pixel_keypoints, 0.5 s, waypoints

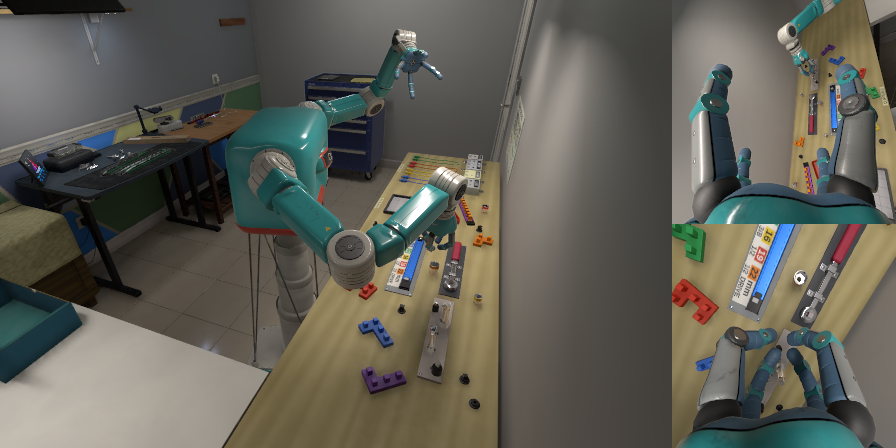R 270 54 977, 8 66 74, 78 43 -46, 19, tips 0 -19 122, 14 0 121, 0 14 121, -14 0 121. L 268 -478 1164, 12 82 -55, -99 5 -15, 126, tips 0 73 123, 73 0 123, 0 -73 123, -73 0 123. Base. Camera 745, -2 -85 -52

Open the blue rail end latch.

R574517644562564605577569610t500501501i504500502m500504502r496500502 L572248500 B500500500
